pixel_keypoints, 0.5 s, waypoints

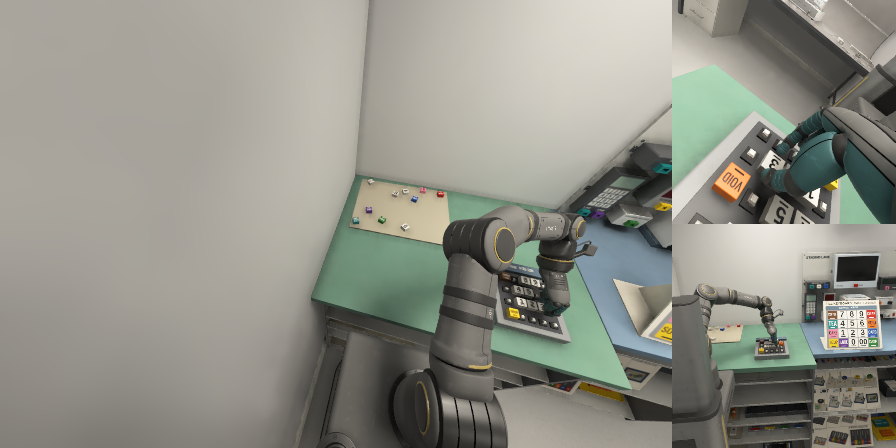R 543 212 582, 20 68 71, -27 73 -63, 12, tips 13 23 104, 12 58 105, 6 38 53. Base. Camera 638, 0 -64 -77

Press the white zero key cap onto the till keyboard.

R717559492687582507696604496t499496500i500501500m499499507 B500500500
